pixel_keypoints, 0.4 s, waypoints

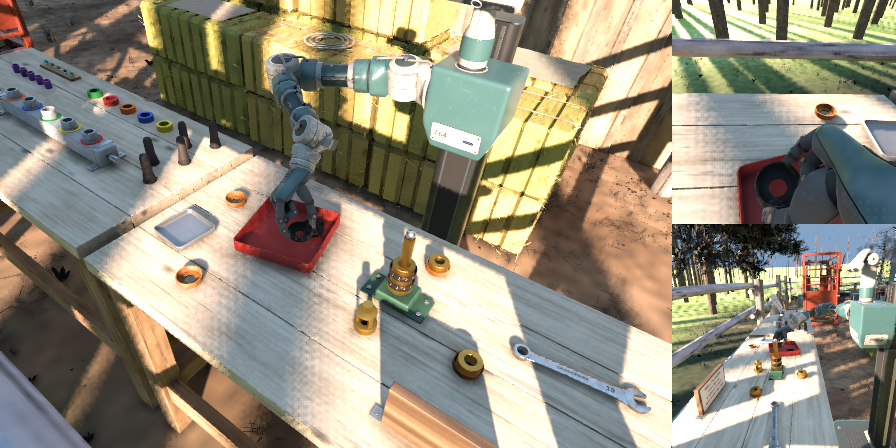R -84 10 992, 25 94 21, -83 33 -46, 33, tips 15 14 124, 14 79 125, 7 45 63, -10 43 56, -22 42 51. Base. Camera 731, 5 -76 -65

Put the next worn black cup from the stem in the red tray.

R448438511469508506454517514t501525495i503474494m500500500r500500500l501499500 B500500500
